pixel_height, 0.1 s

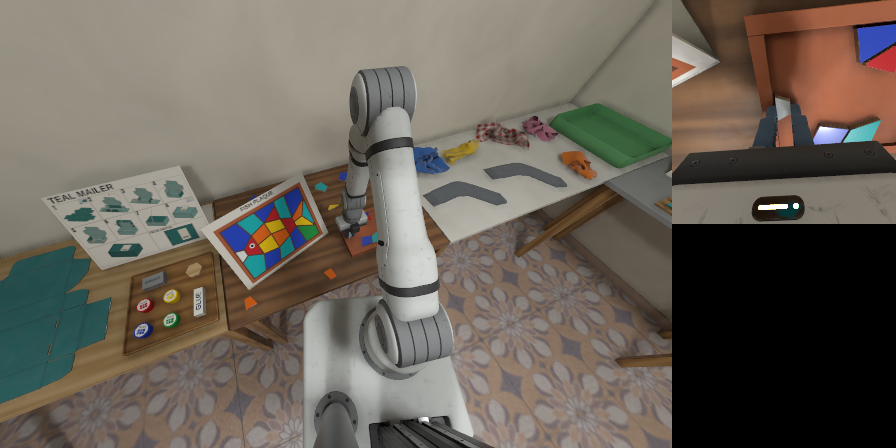R 57 781 480, 0 100 0, 93 0 37, 16. Base. Camera 820, 0 83 56, 100 0 0

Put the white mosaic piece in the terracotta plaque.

R349234038500499500515 B500500500
